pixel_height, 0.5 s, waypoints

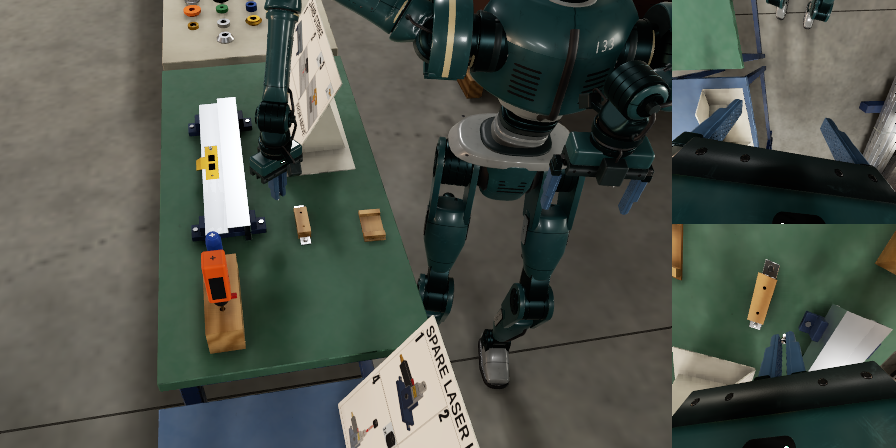R -115 974 991, -1 100 -1, -72 -1 -70, 8. L 399 676 672, 0 100 0, 100 0 -8, 110. Base. Camera 1070, 1 74 68, 100 -2 0

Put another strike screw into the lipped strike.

R220162105500557499492 L584202393 B500500500
